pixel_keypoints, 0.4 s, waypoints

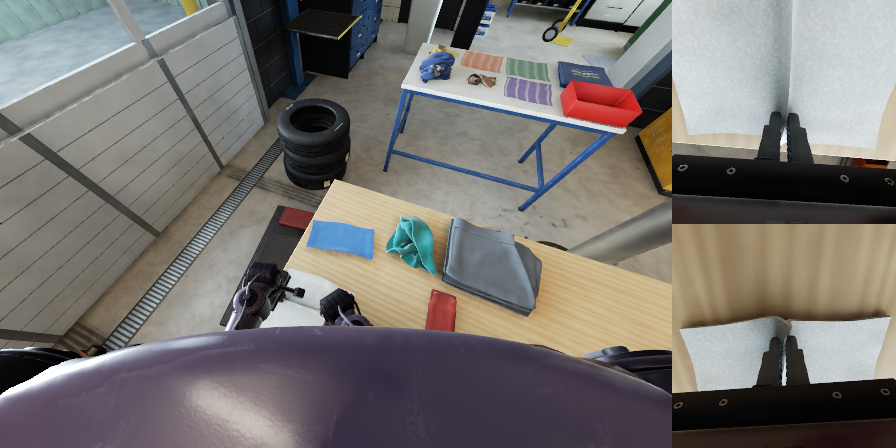R 2 303 710, 0 53 85, -36 79 -49, 4. L -180 241 748, 0 53 85, -37 79 -49, 6. Base. Head 0 58. Camera 1580, 0 -53 -85

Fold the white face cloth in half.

R500630438501636447499644454 L431589439439612448445596454 B500500500
